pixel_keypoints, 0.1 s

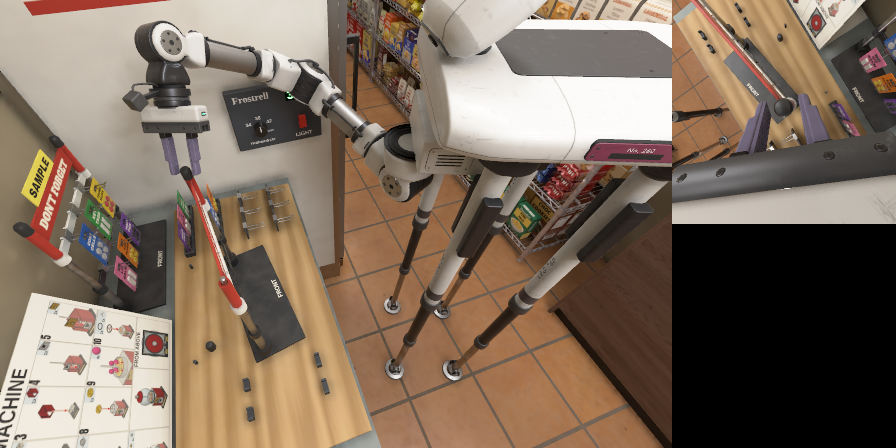R -310 -114 638, 0 92 39, -100 -1 3, 34. Base. Camera 1683, -1 -63 -78

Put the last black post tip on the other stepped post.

R333298470358395472332395472 B500500500
